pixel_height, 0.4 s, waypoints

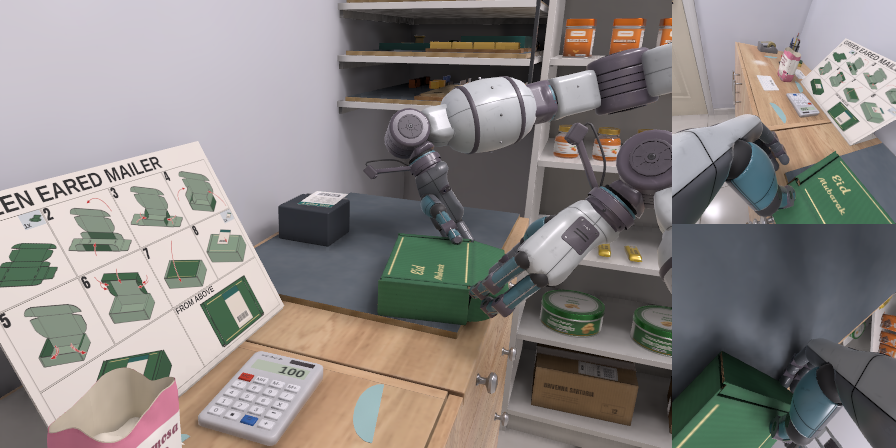R 236 365 976, 24 41 -88, 50 72 48, 52, tips 21 22 153, 30 93 154, 6 94 154. L 225 327 735, -47 69 56, 53 -29 80, 35, tips 20 -32 153, 30 -87 155, 6 -87 154. Base. Camera 422, 0 31 95, 100 -1 0

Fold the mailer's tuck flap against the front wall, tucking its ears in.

R461251047501500500485t509516498i502505501m500499501 L486269108478525503517t501510501i500494500m500494500 B500500500
